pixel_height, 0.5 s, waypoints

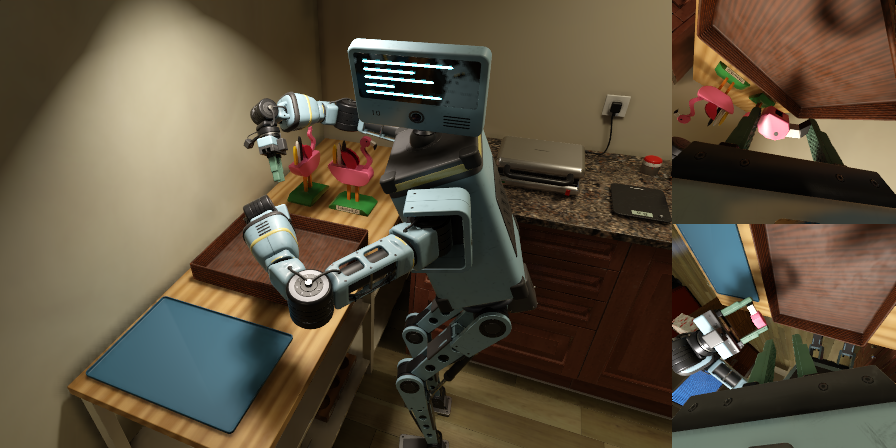R -201 693 1279, 19 80 -57, 23 53 82, 25. L -205 778 1145, 3 68 73, -96 23 -18, 63. Base. Camera 1010, -2 56 83, 100 3 0

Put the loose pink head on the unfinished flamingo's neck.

R278194286488478512500 L279208253507498498491 B500500500
